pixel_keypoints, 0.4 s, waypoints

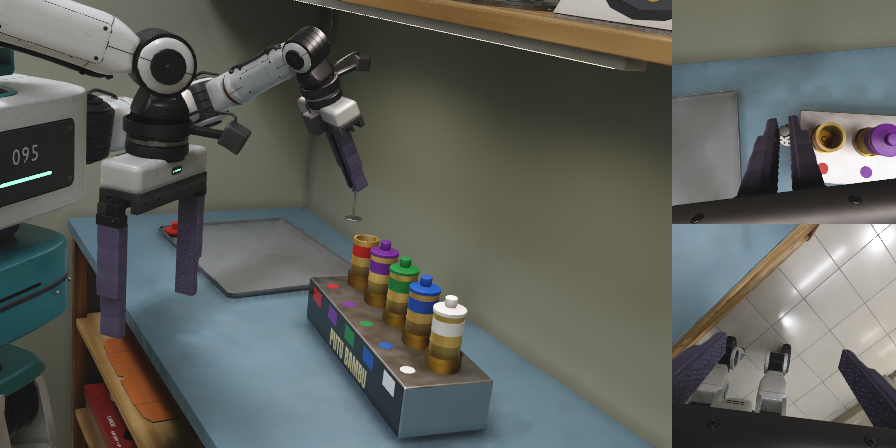R -199 85 946, -9 95 29, -38 24 -89, 128. L 36 -76 1553, 33 80 51, 52 30 -80, 11. Base. Camera 637, 9 -95 -29

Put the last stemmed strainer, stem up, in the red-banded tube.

R320456500352585500275650500 L514361461538452468530447462 B500500500
